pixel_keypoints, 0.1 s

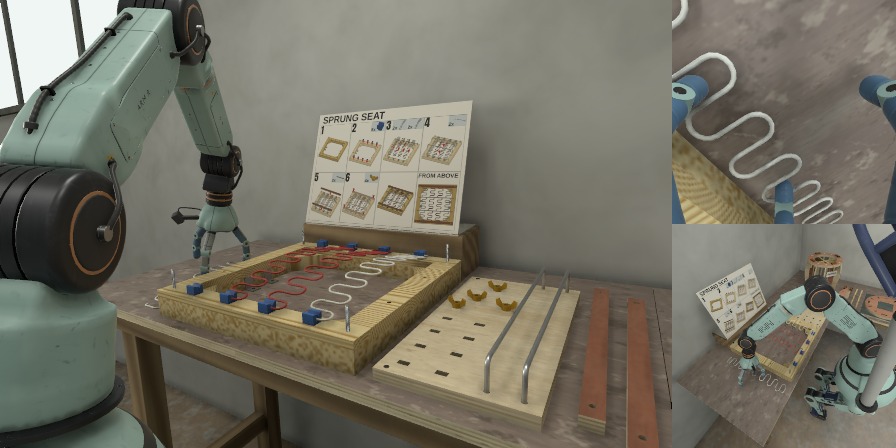R -291 93 1016, -13 95 29, 8 -28 96, 125, tips 0 -71 147, 61 35 147, -61 35 146. Base. Camera 283, -4 -98 -18

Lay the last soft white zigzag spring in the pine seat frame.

R382488500368577496391541503t500500500i500500501m500500500 B500500500
